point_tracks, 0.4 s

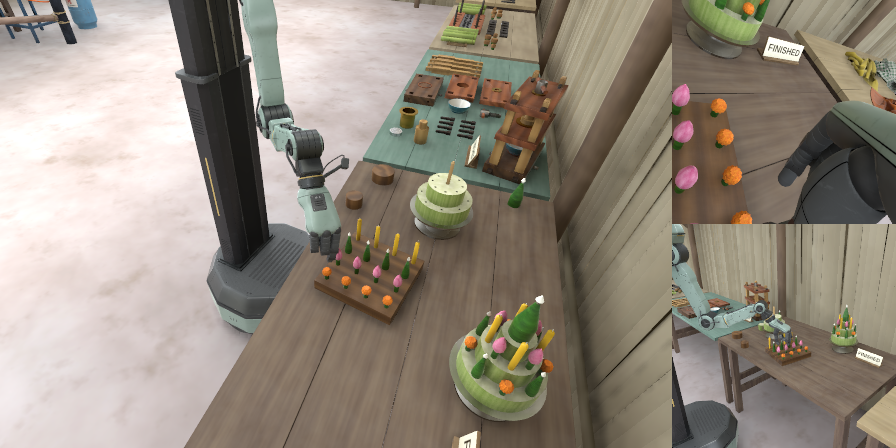R -24 63 983, -3 75 66, 29 64 -72, 25, tips 20 25 149, 20 85 150, 8 52 90, -14 49 80. Base. Camera 847, 2 -75 -66
0: (326.2, 211.1, 0.904)
1: (323.3, 241.7, 0.999)
2: (328.0, 253.8, 0.967)
3: (0.020, 0.025, 0.149)
4: (0.020, 0.085, 0.150)
5: (0.008, 0.052, 0.090)
6: (-0.014, 0.049, 0.080)
base: (0.000, 0.000, 0.000)

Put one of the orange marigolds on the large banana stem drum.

0: (326.0, 211.2, 0.904)
1: (323.4, 242.3, 0.998)
2: (327.7, 253.2, 0.969)
3: (0.020, 0.028, 0.149)
4: (0.020, 0.084, 0.150)
5: (0.008, 0.053, 0.090)
6: (-0.014, 0.048, 0.080)
